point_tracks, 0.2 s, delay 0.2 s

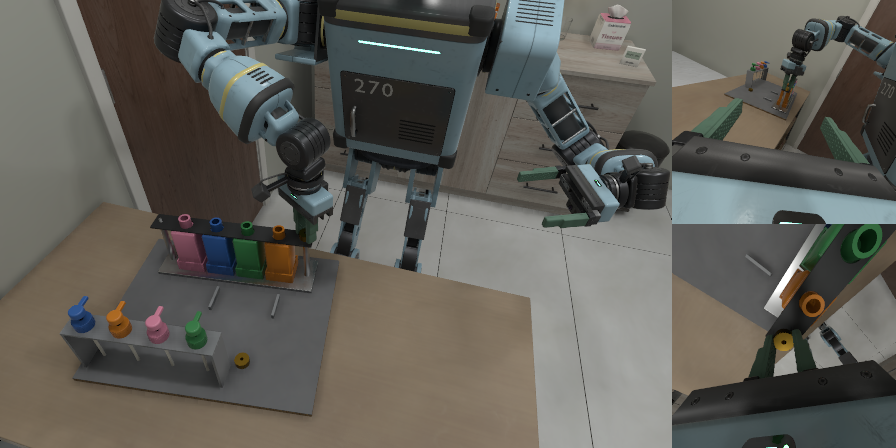R -61 17 871, -3 73 68, -65 -53 54, 24. L 376 -49 808, -100 9 -3, -9 -74 67, 110. Base. Camera 1560, 3 -73 -69
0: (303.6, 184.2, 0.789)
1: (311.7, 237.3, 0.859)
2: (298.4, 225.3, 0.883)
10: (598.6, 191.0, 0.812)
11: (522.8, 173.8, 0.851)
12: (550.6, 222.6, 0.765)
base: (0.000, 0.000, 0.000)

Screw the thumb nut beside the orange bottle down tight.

0: (303.1, 184.2, 0.789)
1: (303.7, 234.6, 0.864)
2: (305.3, 227.7, 0.879)
10: (598.6, 191.1, 0.812)
11: (522.8, 173.9, 0.851)
12: (550.6, 222.7, 0.765)
